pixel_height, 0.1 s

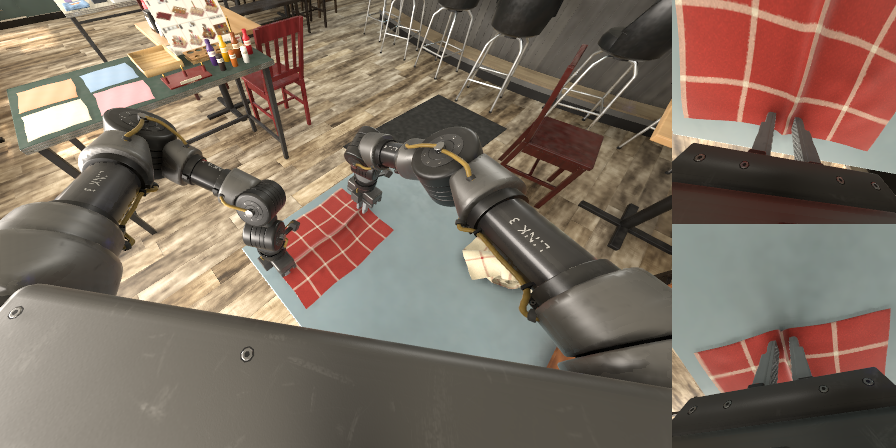R 94 644 483, 3 100 3, 67 0 -74, 16. L -160 644 256, 0 100 0, 67 0 -74, 24. Base. Head 9 57. Camera 658, 0 84 54, 100 0 0

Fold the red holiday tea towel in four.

R361207011500500500510 L282267011500500500499 B500500500 E500500
